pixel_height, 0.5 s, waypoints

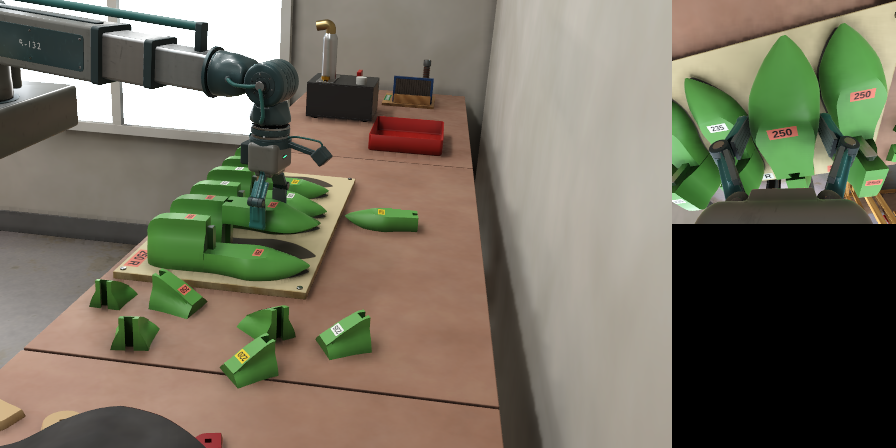R -91 424 1212, 0 100 0, -31 0 -95, 82. Camera 493, 2 33 94, 100 -5 0

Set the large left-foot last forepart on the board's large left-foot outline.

R267235035500500500490
